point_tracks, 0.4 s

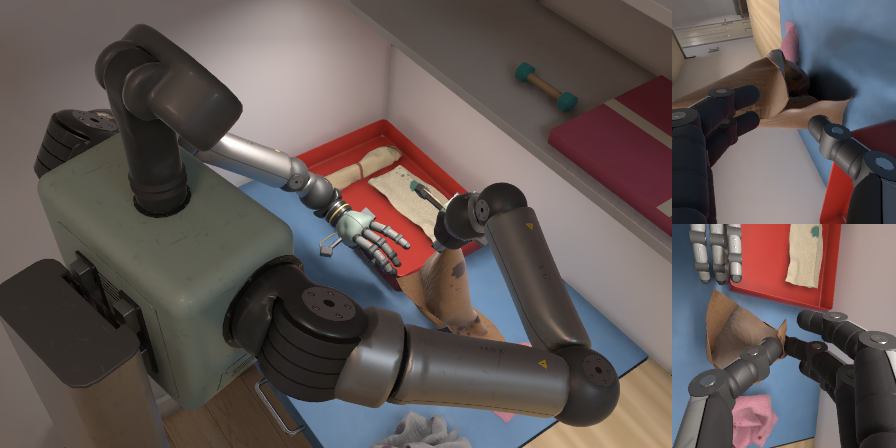R 211 9 1430, 1 9 100, 61 -79 6, 0, tips 0 -11 145, 23 19 146, 0 7 146, -23 20 146. L 118 87 1619, 70 67 -26, -5 41 91, 40, tips 0 29 145, 23 -28 147, 0 -28 147, -23 -78 143. Base. Camera 1349, 1 -69 -73
0: (458.6, 222.0, 1.310)
1: (445.7, 232.1, 1.429)
2: (452.3, 223.5, 1.430)
3: (0.000, -0.011, 0.145)
4: (0.023, 0.019, 0.146)
5: (0.000, 0.007, 0.146)
6: (-0.023, 0.020, 0.146)
10: (351.3, 226.0, 1.650)
11: (389.8, 269.2, 1.646)
12: (393.0, 259.1, 1.592)
13: (0.000, 0.029, 0.145)
14: (0.023, -0.028, 0.147)
15: (0.000, -0.028, 0.147)
16: (-0.023, -0.078, 0.143)
base: (0.000, 0.000, 0.000)

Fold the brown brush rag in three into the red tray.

0: (458.4, 221.9, 1.310)
1: (445.7, 232.0, 1.429)
2: (452.1, 223.4, 1.431)
3: (0.000, -0.008, 0.144)
5: (0.000, -0.001, 0.142)
10: (354.3, 229.6, 1.646)
11: (392.9, 272.9, 1.642)
12: (396.3, 263.0, 1.588)
16: (-0.023, -0.084, 0.141)
